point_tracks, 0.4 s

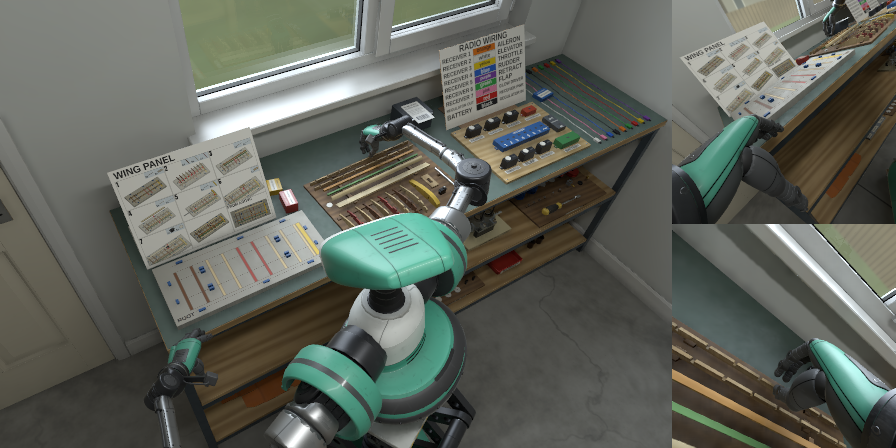R 114 -252 1822, -9 61 78, -56 -68 47, 10, tips 15 34 124, 24 59 125, 6 59 125, -10 40 66, -21 39 60. L -330 345 1326, 19 42 89, 10 89 -44, 96, tips 15 12 123, 21 -106 124, 4 -106 125, -13 -107 122, -28 -104 102. Base. Camera 2106, 4 -66 -75
0: (372.4, 125.1, 1.728)
1: (369.9, 153.7, 1.815)
2: (364.9, 148.5, 1.829)
3: (0.015, 0.034, 0.124)
4: (0.024, 0.059, 0.125)
5: (0.006, 0.059, 0.125)
6: (-0.010, 0.040, 0.066)
7: (-0.021, 0.039, 0.060)
10: (184.6, 348.4, 1.220)
11: (205.4, 381.2, 1.301)
12: (206.0, 335.5, 1.352)
13: (0.015, 0.012, 0.123)
14: (0.021, -0.106, 0.124)
15: (0.004, -0.106, 0.125)
16: (-0.013, -0.107, 0.122)
17: (-0.028, -0.104, 0.102)
base: (0.000, 0.000, 0.000)

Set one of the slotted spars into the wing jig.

0: (370.9, 131.2, 1.747)
1: (368.2, 159.2, 1.834)
2: (363.7, 154.3, 1.847)
3: (0.015, 0.036, 0.124)
4: (0.024, 0.056, 0.125)
5: (0.006, 0.057, 0.125)
6: (-0.010, 0.040, 0.067)
10: (184.5, 348.3, 1.220)
11: (205.4, 381.1, 1.301)
12: (205.9, 335.4, 1.352)
